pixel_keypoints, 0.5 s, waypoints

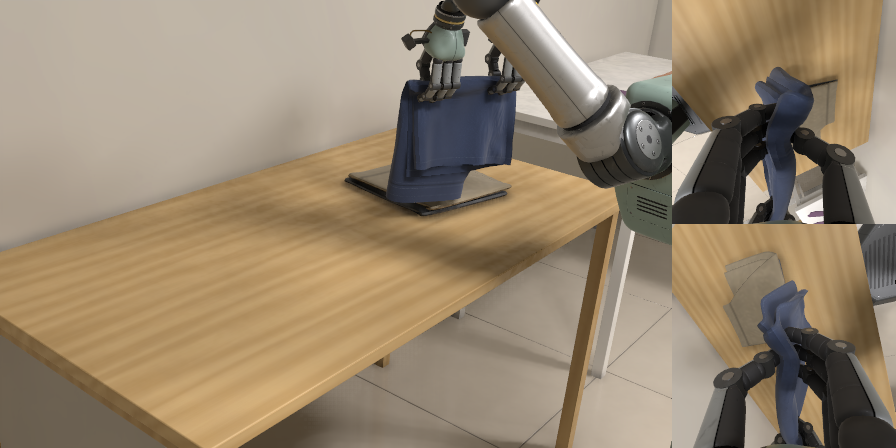R 338 -291 1806, -18 79 59, 44 60 -67, 5, tips 0 -8 142, 23 9 145, 0 15 146, -23 10 145. L 187 -264 1731, -17 79 59, -42 -60 68, 4, tips 0 8 141, 23 -9 145, 0 -14 146, -23 -10 145. Base. Camera 721, 6 -92 -39

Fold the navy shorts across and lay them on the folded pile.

R677212500658288499662294501t500521487i500491496m500484494r500488495 L606220500589298499594305501t500481489i500511495m500515494r500511495
